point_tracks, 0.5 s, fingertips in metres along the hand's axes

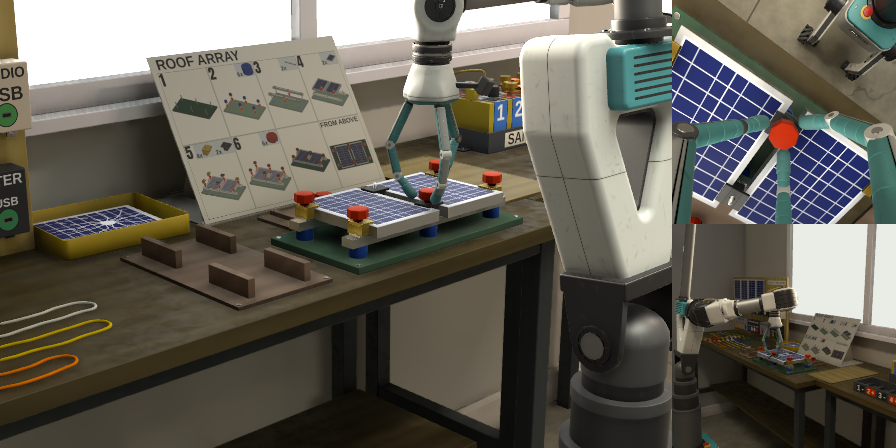R 145 -49 1747, 0 96 28, -68 21 -70, 37, tips 0 -24 199, 21 13 199, -22 12 199. Base. Camera 525, 0 -96 -29
0: (429.8, 115.6, 1.712)
1: (439.3, 188.0, 1.767)
2: (416.9, 195.0, 1.727)
3 thumb: (0.000, -0.024, 0.199)
4 index: (0.021, 0.013, 0.199)
5 middle: (-0.022, 0.012, 0.199)
base: (0.000, 0.000, 0.000)

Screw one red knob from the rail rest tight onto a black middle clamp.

0: (429.7, 115.2, 1.713)
1: (418.2, 187.0, 1.771)
2: (439.1, 195.1, 1.723)
3 thumb: (0.000, -0.025, 0.199)
